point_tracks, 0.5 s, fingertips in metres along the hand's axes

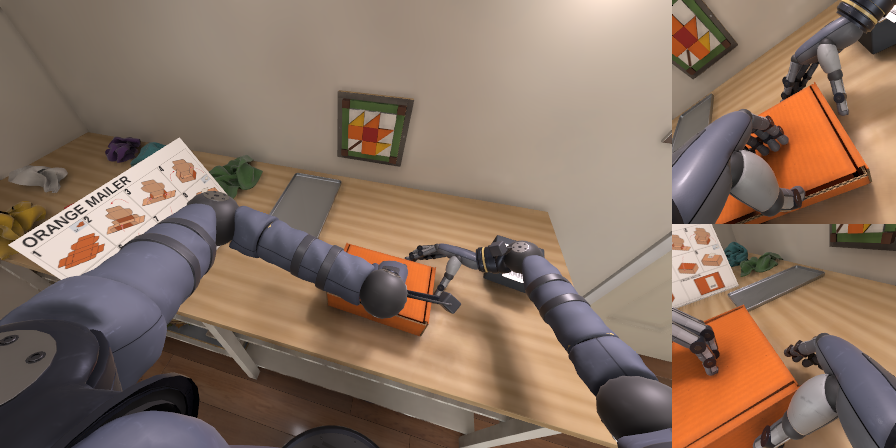R 226 133 705, -67 69 28, -42 -67 62, 96, tips 15 -12 123, 21 105 124, 4 106 125, -13 106 121, -28 104 102. L 136 165 625, 11 68 73, -26 73 -64, 55, tips 15 -14 124, 21 -84 125, 4 -82 125, -13 -85 122, -28 -87 109. Base. Camera 660, 0 -68 -73
0: (459.1, 243.4, 0.672)
1: (436.7, 292.6, 0.670)
2: (408.8, 257.6, 0.741)
3 thumb: (0.015, -0.012, 0.123)
4 index: (0.021, 0.105, 0.124)
5 middle: (0.004, 0.106, 0.125)
6 ring: (-0.013, 0.106, 0.121)
7 little: (-0.028, 0.104, 0.102)
10: (396.9, 265.4, 0.538)
11: (392.2, 310.1, 0.601)
12: (396.1, 280.9, 0.649)
13 thumb: (0.015, -0.014, 0.124)
14 index: (0.021, -0.084, 0.125)
15 middle: (0.004, -0.082, 0.125)
16 ring: (-0.013, -0.085, 0.122)
17 little: (-0.028, -0.087, 0.109)
base: (0.000, 0.000, 0.000)

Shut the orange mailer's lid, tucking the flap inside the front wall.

0: (468.3, 244.0, 0.666)
1: (442.4, 291.4, 0.668)
2: (417.3, 257.1, 0.737)
3 thumb: (0.015, -0.005, 0.124)
4 index: (0.021, 0.099, 0.125)
5 middle: (0.004, 0.100, 0.125)
6 ring: (-0.013, 0.100, 0.121)
7 little: (-0.028, 0.101, 0.104)
10: (393.9, 264.9, 0.523)
11: (388.9, 309.2, 0.589)
12: (394.0, 282.1, 0.632)
13 thumb: (0.015, -0.015, 0.125)
14 index: (0.021, -0.078, 0.125)
15 middle: (0.004, -0.076, 0.126)
16 ring: (-0.013, -0.079, 0.122)
17 little: (-0.028, -0.082, 0.109)
